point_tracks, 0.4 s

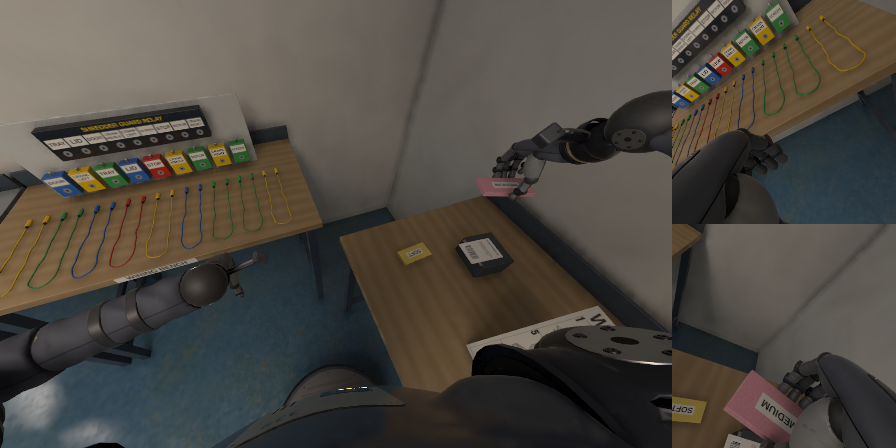R 386 -91 507, 1 62 79, -3 -79 62, 49, tips 15 13 125, 21 79 125, 4 77 126, -13 76 122, -27 75 109. L -271 151 606, 0 62 78, 52 67 -53, 71, tips 15 -4 125, 21 -90 126, 4 -90 125, -12 -90 122, -27 -92 108. Base. Head -12 52. Camera 1509, 0 -62 -79
0: (544.3, 133.2, 0.412)
1: (513.7, 193.5, 0.485)
2: (498.3, 172.8, 0.528)
3: (0.015, 0.013, 0.125)
4: (0.021, 0.079, 0.125)
5: (0.004, 0.077, 0.126)
6: (-0.013, 0.076, 0.122)
7: (-0.027, 0.075, 0.109)
10: (216.2, 256.5, 0.512)
11: (239.6, 292.8, 0.582)
12: (230.0, 265.9, 0.630)
13: (0.015, -0.004, 0.125)
14: (0.021, -0.090, 0.126)
15: (0.004, -0.090, 0.125)
16: (-0.012, -0.090, 0.122)
17: (-0.027, -0.092, 0.108)
base: (0.000, 0.000, 0.000)
head: (-0.202, 0.902)

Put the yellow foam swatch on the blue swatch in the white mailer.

0: (546.1, 133.7, 0.410)
1: (514.7, 193.9, 0.484)
2: (499.6, 173.4, 0.525)
3: (0.015, 0.015, 0.125)
5: (0.004, 0.076, 0.125)
6: (-0.013, 0.076, 0.121)
7: (-0.027, 0.076, 0.109)
10: (216.1, 257.1, 0.510)
11: (239.6, 293.4, 0.580)
12: (229.9, 266.2, 0.628)
base: (0.000, 0.000, -0.096)
